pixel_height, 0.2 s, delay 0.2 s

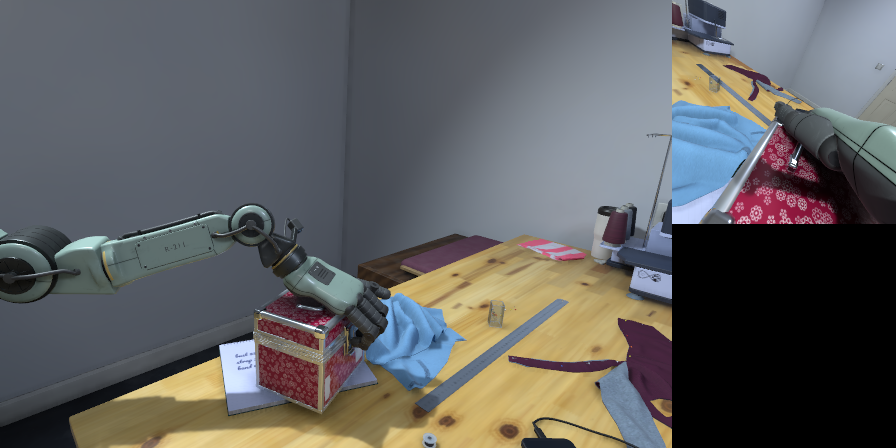R 34 396 656, 22 96 19, 89 -11 -45, 0, tips 80 114 94, 30 86 120, 6 89 126, -17 89 123. Camera 484, 1 28 96, 100 -3 0

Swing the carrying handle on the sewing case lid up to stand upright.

R348308135498501501500t499500501i501510505m500512507r500506503
